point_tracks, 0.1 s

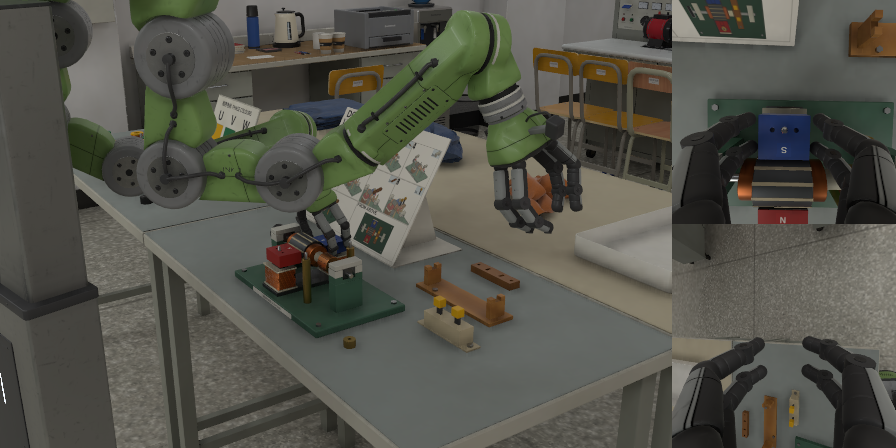R 292 -15 1103, 44 87 23, -77 50 -39, 41, tips 19 -29 147, 18 29 147, -18 29 147, -18 -29 147. L -15 34 1659, 28 84 48, 53 28 -80, 63, tips 19 39 146, 18 -39 146, -18 -39 146, -18 39 146. Base. Camera 1488, -2 -94 -34
0: (515.0, 133.5, 1.076)
1: (564.7, 201.1, 1.115)
2: (534.5, 223.4, 1.091)
3: (0.019, -0.029, 0.147)
4: (0.018, 0.029, 0.147)
5: (-0.018, 0.029, 0.147)
6: (-0.018, -0.029, 0.147)
10: (310.8, 189.7, 1.602)
11: (338.5, 246.0, 1.626)
12: (317.6, 233.8, 1.692)
13: (0.019, 0.039, 0.146)
14: (0.018, -0.039, 0.146)
15: (-0.018, -0.039, 0.146)
16: (-0.018, 0.039, 0.146)
base: (0.000, 0.000, 0.000)

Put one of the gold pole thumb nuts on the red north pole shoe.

0: (514.9, 133.5, 1.076)
1: (564.7, 201.1, 1.115)
2: (534.4, 223.4, 1.091)
3: (0.019, -0.028, 0.147)
10: (310.8, 184.5, 1.598)
11: (338.9, 241.1, 1.621)
12: (317.4, 228.9, 1.689)
13: (0.019, 0.040, 0.146)
14: (0.018, -0.040, 0.146)
15: (-0.018, -0.040, 0.146)
16: (-0.018, 0.041, 0.146)
